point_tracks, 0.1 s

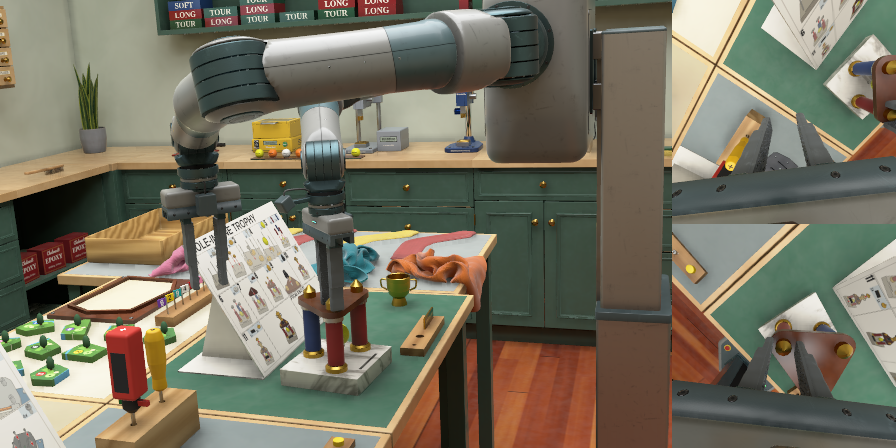R -7 140 1532, 6 97 22, -40 -18 90, 34. L -223 98 1471, 6 97 22, 91 -14 38, 39. Base. Camera 642, -6 -97 -22
0: (327.0, 235.9, 1.505)
1: (337.0, 303.5, 1.507)
2: (325.3, 295.8, 1.556)
10: (201.3, 211.8, 1.445)
11: (224.0, 275.8, 1.482)
12: (191.5, 281.4, 1.460)
base: (0.000, 0.000, 0.000)

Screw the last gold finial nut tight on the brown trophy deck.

0: (326.9, 235.8, 1.505)
1: (343.8, 301.1, 1.518)
2: (318.3, 298.0, 1.545)
10: (201.4, 211.8, 1.445)
11: (224.0, 275.8, 1.482)
12: (191.5, 281.4, 1.460)
